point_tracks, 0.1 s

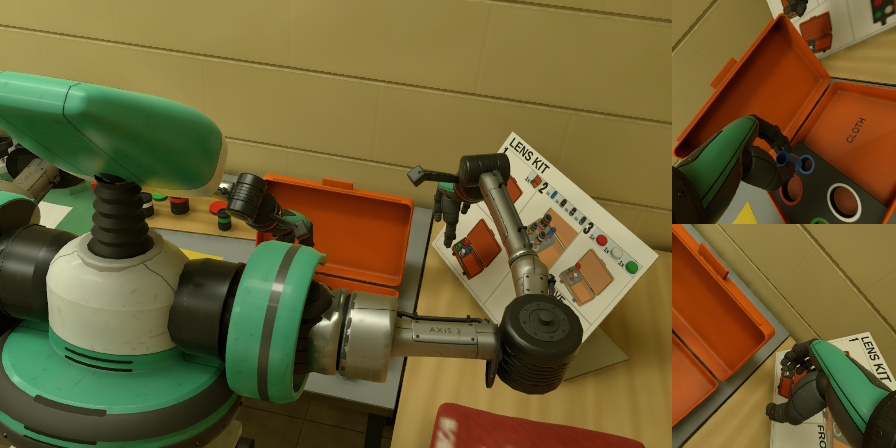R 201 7 1270, -5 80 60, -5 -61 79, 60, tips 15 9 125, 21 84 125, 4 84 125, -12 85 122, -27 87 109. L -82 72 1294, -6 80 60, -62 44 -65, 14, tips 16 -33 123, 23 -60 124, 5 -65 125, -10 -43 56, -22 -42 51. Base. Camera 950, 5 -79 -60
0: (454.1, 172.2, 1.198)
1: (447.6, 240.2, 1.238)
2: (440.2, 213.8, 1.302)
3: (0.015, 0.009, 0.125)
4: (0.021, 0.084, 0.125)
5: (0.004, 0.084, 0.125)
6: (-0.012, 0.085, 0.122)
7: (-0.027, 0.087, 0.109)
10: (293.4, 209.7, 1.222)
11: (285.8, 265.6, 1.283)
12: (297.7, 257.0, 1.305)
13: (0.016, -0.033, 0.123)
14: (0.023, -0.060, 0.124)
15: (0.005, -0.065, 0.125)
16: (-0.010, -0.043, 0.056)
17: (-0.022, -0.042, 0.051)
base: (0.000, 0.000, 0.000)

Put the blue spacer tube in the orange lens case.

0: (453.9, 172.2, 1.198)
1: (447.5, 240.3, 1.238)
2: (440.0, 213.8, 1.302)
5: (0.004, 0.085, 0.125)
7: (-0.028, 0.087, 0.109)
10: (294.8, 222.8, 1.237)
11: (290.0, 275.7, 1.303)
12: (296.8, 270.5, 1.316)
13: (0.017, -0.057, 0.114)
14: (0.022, -0.053, 0.122)
15: (0.005, -0.050, 0.118)
16: (-0.011, -0.043, 0.056)
